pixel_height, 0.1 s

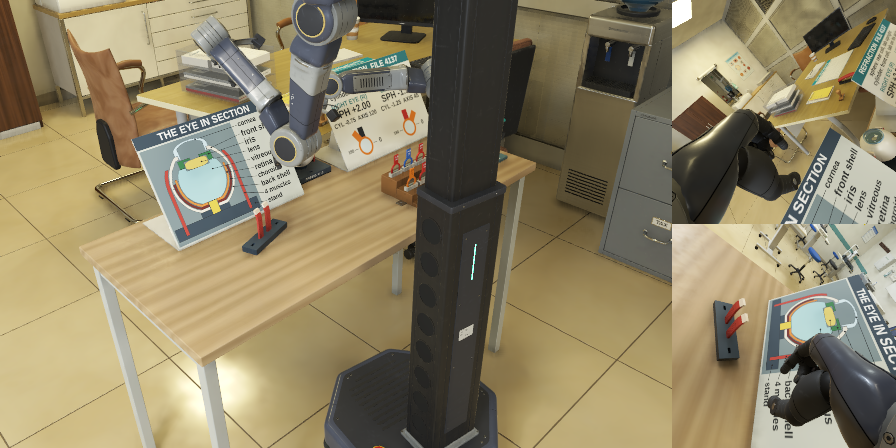R -147 743 1526, -9 99 6, -91 -5 -41, 20, tips 15 22 124, 15 71 125, 7 44 74, -10 41 66, -21 39 60. L -278 518 1591, -1 93 37, 3 37 -93, 21, tips 15 -22 125, 16 -72 126, 6 -43 74, -10 -40 66, -21 -39 59. Base. Camera 891, -1 52 85, 100 2 0

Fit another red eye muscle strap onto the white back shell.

R282167148502482501501t500500500i500500500m500500500l501500499 L233074373500500500501t500501500i500500500m500500500r500500500l500500500 B500500500
